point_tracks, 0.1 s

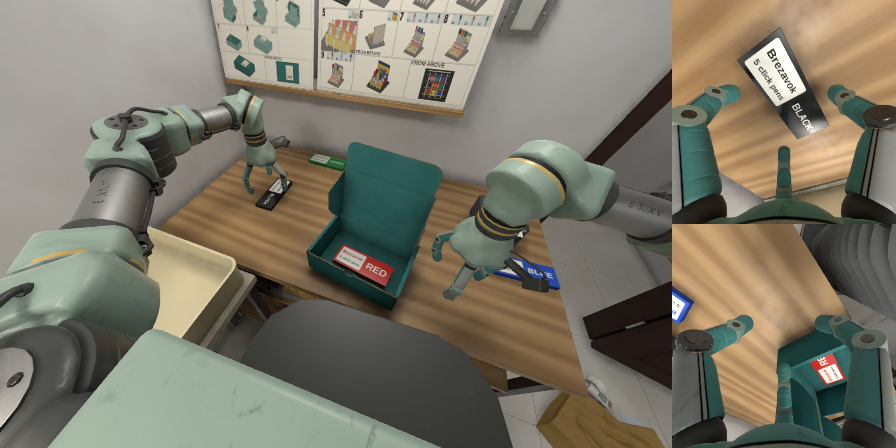R 243 102 456, 0 66 75, -100 -4 4, 78, tips 0 -47 147, 41 23 147, -40 24 147. L -228 -139 758, 0 65 76, 93 28 -24, 107, tips 0 61 147, 53 -31 146, -53 -31 147. Base. Head 18 49. Camera 532, 0 -66 -75
0: (483.7, 237.0, 0.366)
1: (478.8, 274.2, 0.454)
2: (429.9, 271.8, 0.458)
3: (0.000, -0.047, 0.147)
4: (0.041, 0.023, 0.147)
5: (-0.040, 0.024, 0.147)
10: (258.3, 149.8, 0.667)
11: (283.9, 186.3, 0.742)
12: (251.8, 177.5, 0.773)
13: (0.000, 0.061, 0.147)
14: (0.053, -0.031, 0.146)
15: (-0.053, -0.031, 0.147)
base: (0.000, 0.000, 0.000)
head: (0.318, 0.849)

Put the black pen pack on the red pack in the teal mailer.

0: (483.5, 236.9, 0.366)
1: (478.7, 274.2, 0.454)
2: (429.7, 271.8, 0.458)
4: (0.041, 0.024, 0.146)
5: (-0.040, 0.023, 0.146)
10: (260.5, 158.0, 0.688)
11: (284.1, 192.2, 0.765)
12: (254.8, 184.4, 0.792)
13: (0.000, 0.055, 0.147)
14: (0.047, -0.028, 0.146)
15: (-0.048, -0.028, 0.147)
